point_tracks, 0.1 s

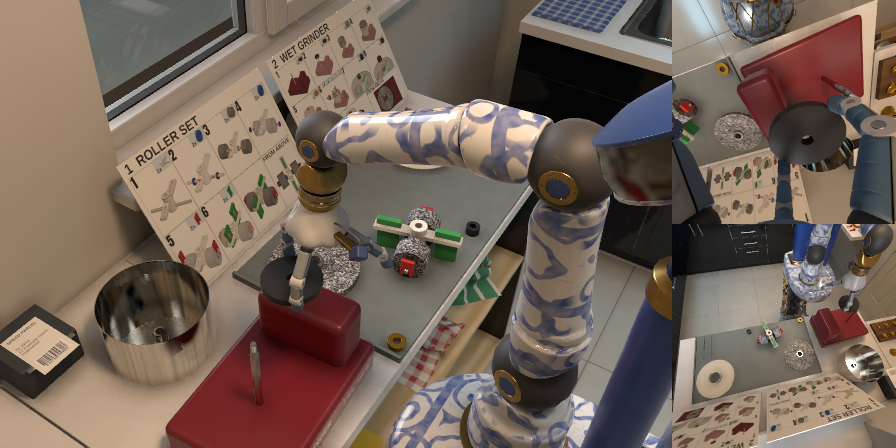R -34 77 1128, -7 74 66, -98 5 -17, 139, tips 0 -111 126, 53 31 147, -52 30 147. Base. Camera 1961, 1 -74 -67
0: (317.3, 214.3, 1.048)
1: (364.0, 270.4, 1.141)
2: (260.3, 277.2, 1.115)
3: (0.000, -0.111, 0.126)
4: (0.053, 0.031, 0.147)
5: (-0.052, 0.030, 0.147)
base: (0.000, 0.000, 0.000)

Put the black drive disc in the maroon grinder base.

0: (301.9, 222.7, 1.030)
1: (346.3, 286.9, 1.110)
2: (250.6, 277.0, 1.110)
3: (0.000, -0.112, 0.127)
4: (0.034, 0.028, 0.147)
5: (-0.034, 0.027, 0.147)
